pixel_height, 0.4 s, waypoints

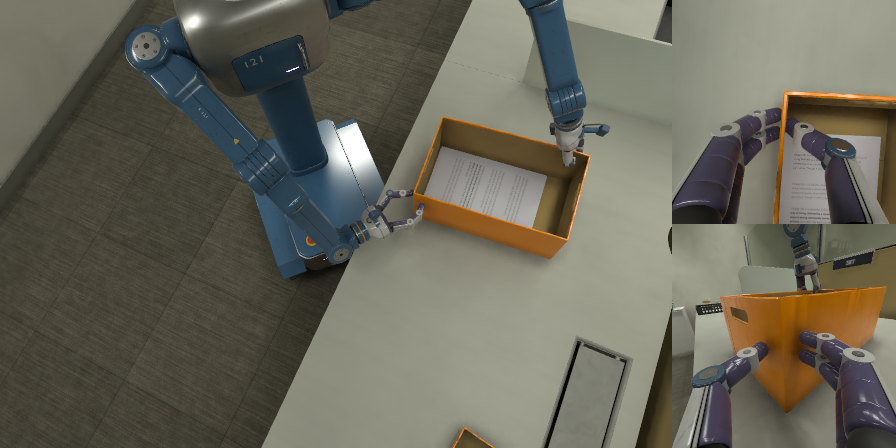R 52 1220 529, 88 -1 48, 48 0 -88, 33, tips 0 -26 146, 12 24 147, -12 24 147. L 456 1190 618, 33 94 -13, -37 0 -93, 0, tips 0 7 145, 12 -9 146, -12 -9 146. Camera 1317, -12 92 36, 99 12 0

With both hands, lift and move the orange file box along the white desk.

R413201097500500500475t500510500i500491500m500491500 L572156126t500488494i500510496m500509496
